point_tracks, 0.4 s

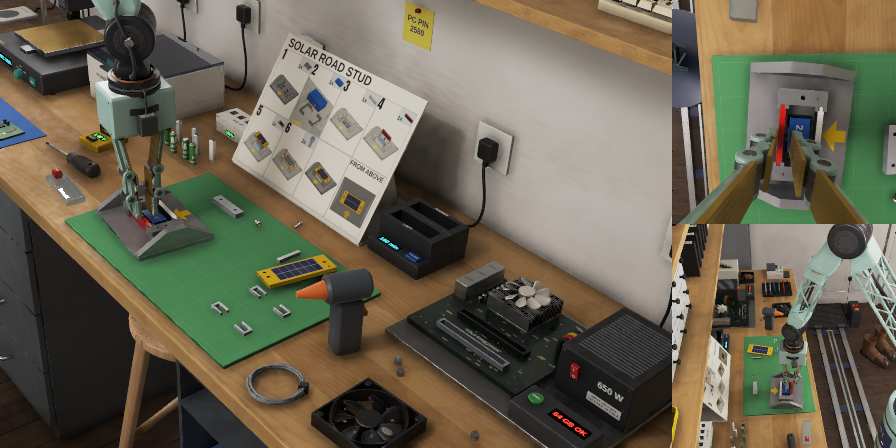R -360 -40 1767, -5 84 55, 86 -25 45, 18. Base. Camera 977, 5 -85 -52
0: (138.2, 145.0, 1.702)
1: (132.6, 204.0, 1.758)
2: (152.0, 199.2, 1.776)
base: (0.000, 0.000, 0.000)

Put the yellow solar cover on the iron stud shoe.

0: (157.2, 144.3, 1.650)
1: (144.8, 198.5, 1.727)
2: (187.7, 193.9, 1.735)
